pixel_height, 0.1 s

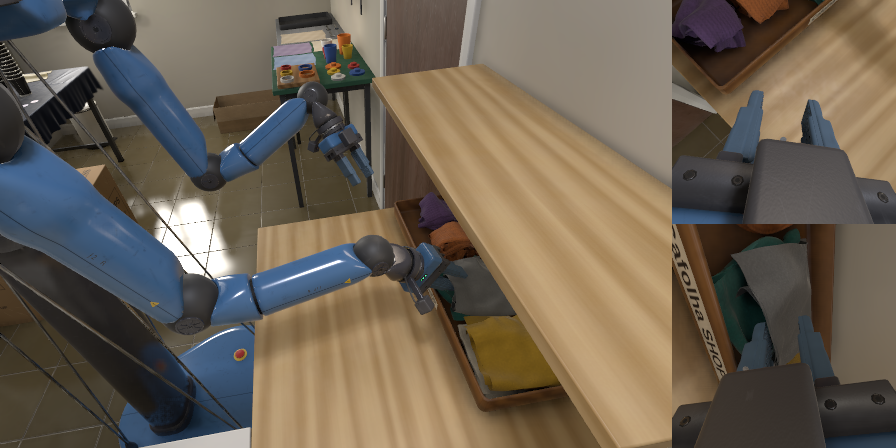R 202 605 514, 77 59 22, 57 -81 16, 28. L 24 504 774, 48 75 -46, -69 0 -72, 39. Base. Camera 668, -5 65 76, 100 8 0

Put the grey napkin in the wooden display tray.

R449276071 L360175164
